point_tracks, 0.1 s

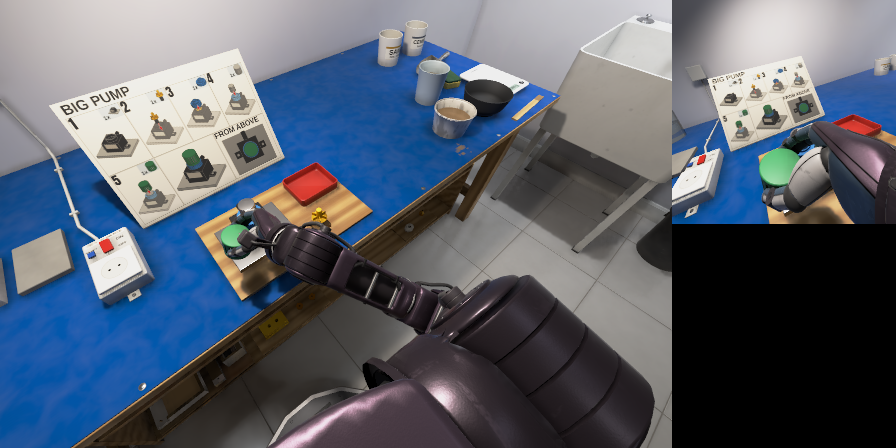R -182 27 521, -80 38 47, -2 -80 60, 44, tips 12 11 104, 20 67 105, 5 69 105, -9 34 48, -18 34 43. Base. Camera 580, 0 -60 -80
0: (282.2, 211.7, 0.465)
1: (231.6, 252.9, 0.501)
2: (238.2, 223.8, 0.540)
3: (0.012, 0.011, 0.104)
4: (0.020, 0.067, 0.105)
5: (0.005, 0.069, 0.105)
6: (-0.009, 0.034, 0.048)
7: (-0.018, 0.034, 0.043)
base: (0.000, 0.000, 0.000)

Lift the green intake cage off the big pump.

0: (283.8, 234.5, 0.487)
1: (237.0, 269.6, 0.529)
2: (241.3, 247.2, 0.558)
3: (0.014, 0.041, 0.096)
4: (0.019, 0.053, 0.103)
5: (0.005, 0.053, 0.101)
6: (-0.008, 0.035, 0.047)
7: (-0.018, 0.035, 0.042)
